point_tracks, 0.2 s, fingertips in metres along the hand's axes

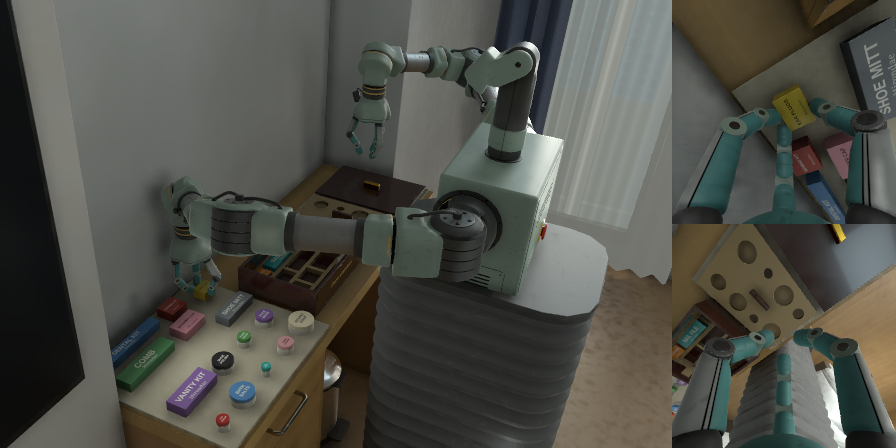R 85 -193 1765, -5 85 52, 99 9 -5, 26, tips 0 -21 147, 18 10 147, -18 10 147. L -318 137 1542, -2 80 60, 91 26 -33, 27, tips 0 40 147, 10 -6 146, -11 -6 146. Base. Camera 985, 5 -85 -52
0: (371.5, 105.7, 1.702)
1: (358.9, 148.2, 1.766)
2: (376.5, 149.8, 1.764)
3 thumb: (0.000, -0.021, 0.147)
4 index: (0.018, 0.010, 0.147)
5 middle: (-0.018, 0.010, 0.147)
10: (189.1, 242.0, 1.470)
11: (203.7, 286.4, 1.534)
12: (186.6, 280.4, 1.549)
13 thumb: (0.000, 0.040, 0.147)
14 index: (0.010, -0.006, 0.146)
15 middle: (-0.011, -0.006, 0.146)
base: (0.000, 0.000, 0.000)

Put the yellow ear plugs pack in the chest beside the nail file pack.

0: (371.6, 105.7, 1.702)
1: (358.9, 148.2, 1.766)
2: (376.6, 149.8, 1.764)
3 thumb: (0.000, -0.022, 0.147)
10: (188.5, 231.8, 1.457)
11: (203.0, 276.9, 1.522)
12: (186.1, 271.1, 1.537)
13 thumb: (0.000, 0.038, 0.147)
14 index: (0.011, -0.005, 0.146)
15 middle: (-0.011, -0.004, 0.146)
